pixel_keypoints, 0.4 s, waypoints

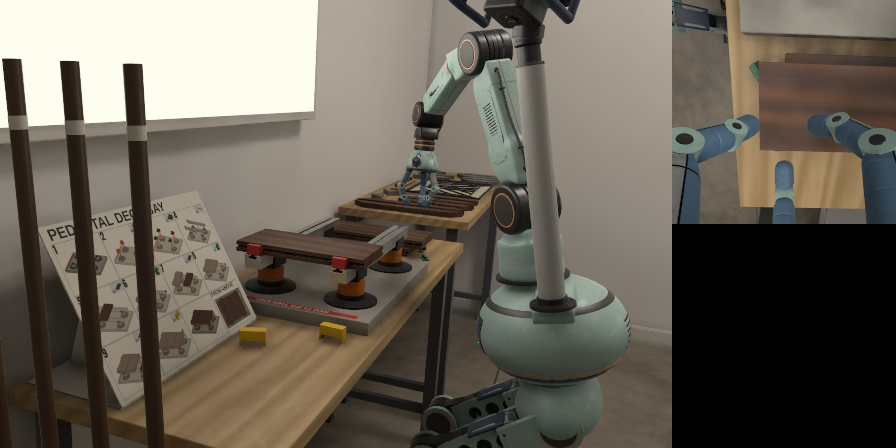R 241 -66 1828, -10 99 11, -65 -15 75, 47, tips 0 -32 146, 27 16 147, -27 16 147. Base. Camera 499, 5 -97 -22

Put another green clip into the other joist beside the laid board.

R593418555597477554580474553t500499501i501500500m500500500 B500500500
